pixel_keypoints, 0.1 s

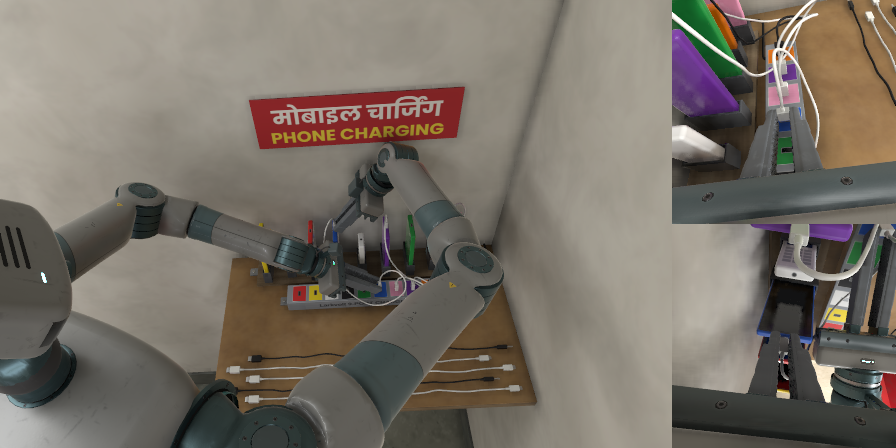R 9 1 1216, -47 53 71, -1 80 -60, 11. L 99 155 1245, 79 34 52, 7 78 -62, 15. Base. Camera 1962, -6 -65 -76

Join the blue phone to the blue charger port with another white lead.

R527462505503498502503508507 L502572506538597510537587502 B500500500
